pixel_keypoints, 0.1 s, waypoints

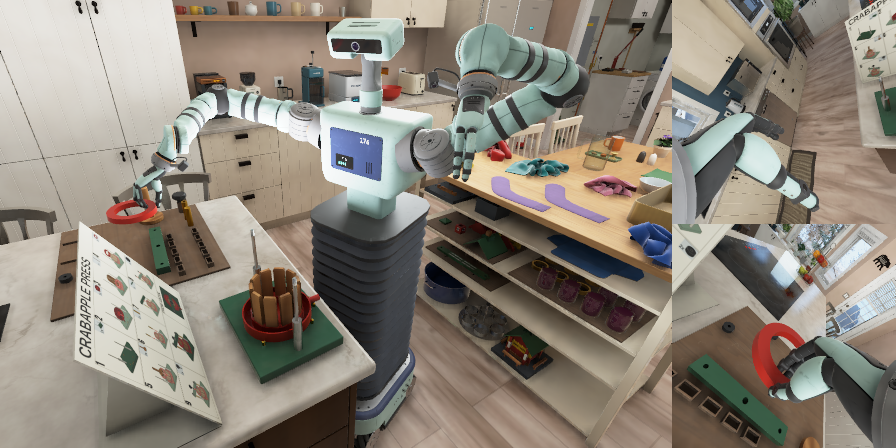R -528 -54 1043, -2 88 48, -88 21 -42, 14, tips 10 27 106, 18 53 106, 3 54 106. L 217 -107 641, -1 87 49, 24 -48 85, 81, tips 13 10 103, 18 -89 104, 3 -90 105. Base. Camera 644, 1 -87 -49

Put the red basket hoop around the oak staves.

R310409478324469477316471481t501522492i499488496m501488495 L634303499620395499621424500 B500500500
